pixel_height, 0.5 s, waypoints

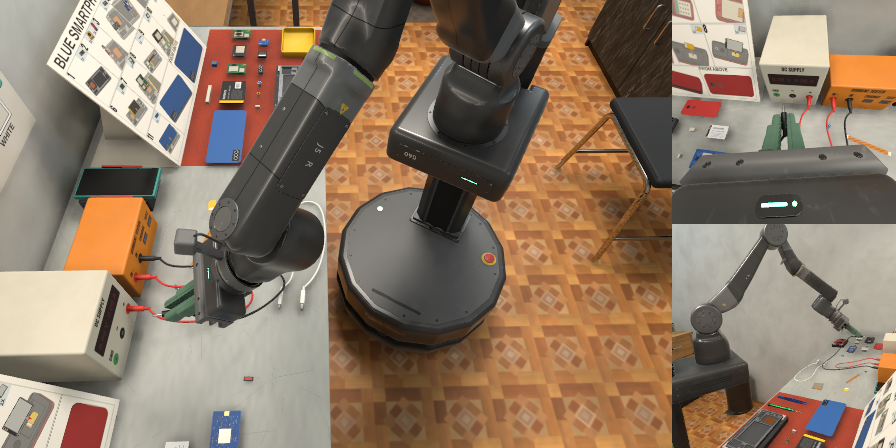R -218 610 252, -75 64 -16, -21 0 98, 8. Base. Camera 751, 2 83 55, 100 -2 0

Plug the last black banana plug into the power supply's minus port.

R159323081501520496492 B500500500
